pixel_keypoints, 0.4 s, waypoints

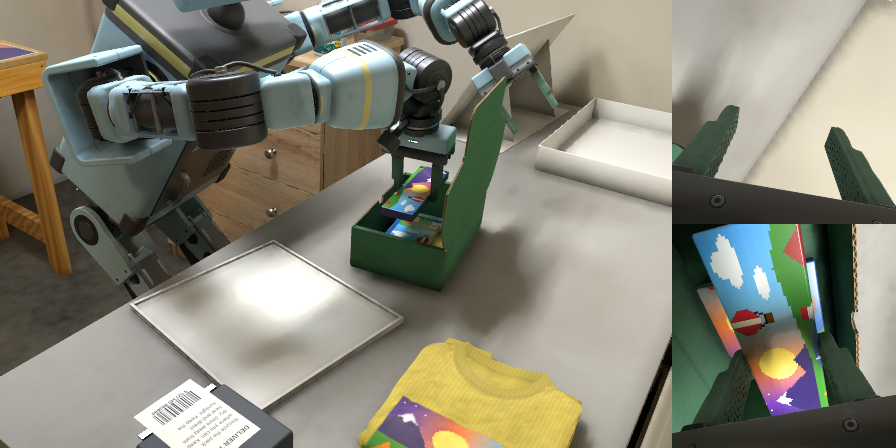R 138 -59 1085, 4 80 60, -89 -24 38, 55. L 370 -206 1191, 53 84 -6, 74 -50 -45, 72. Base. Camera 591, 3 -87 -49

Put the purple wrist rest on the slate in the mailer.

R582365506599463506562450505 L659257500
